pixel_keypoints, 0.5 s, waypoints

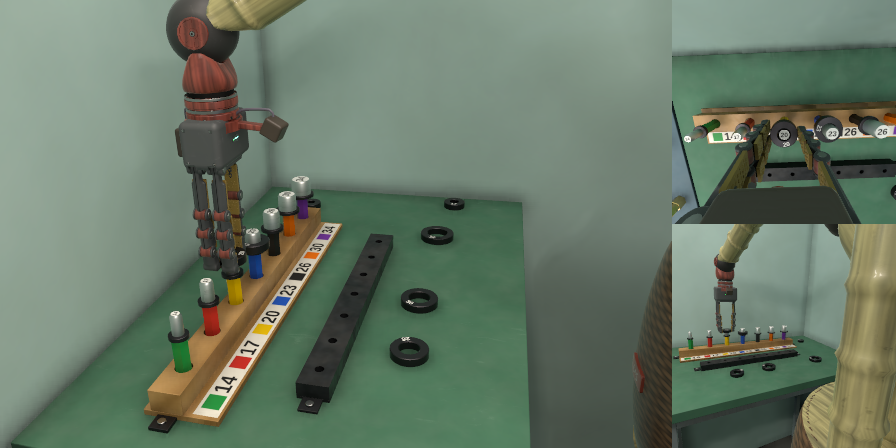R -143 31 813, 3 92 40, 25 -40 88, 43. Camera 1268, -3 -92 -40

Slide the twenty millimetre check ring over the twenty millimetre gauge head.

R385421508386563511403534504
